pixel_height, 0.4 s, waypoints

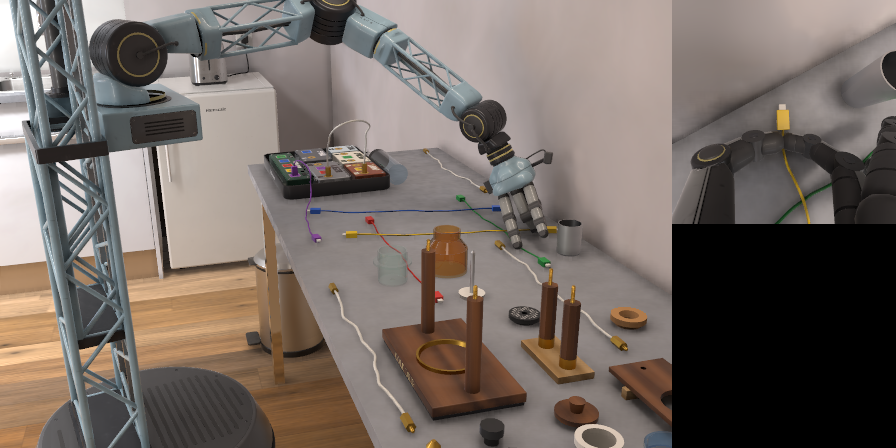R 444 591 1590, 44 86 -26, -37 -9 -93, 0, tips 0 -12 159, 30 123 158, 0 7 162, -30 122 159. Base. Camera 599, -1 33 94, 100 3 0

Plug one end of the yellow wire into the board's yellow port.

R539224016500500500500t500508495i500485511m500486491r500489509 B500500500
